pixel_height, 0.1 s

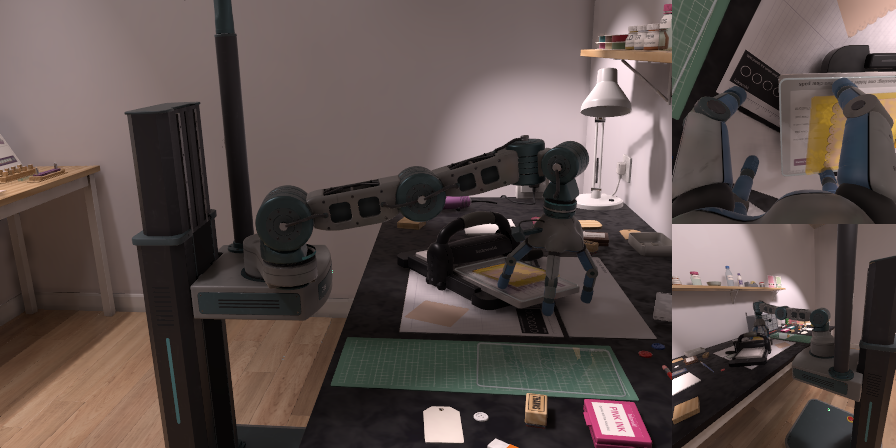R 406 478 1157, -4 100 9, 35 -7 94, 149, tips 0 -77 161, 91 0 157, 0 91 157, -68 0 162. Base. Camera 534, -1 27 96, 100 5 0

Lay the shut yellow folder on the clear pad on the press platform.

R549287056500500500511t500479494i508500498m500507498r470500493 B500500500
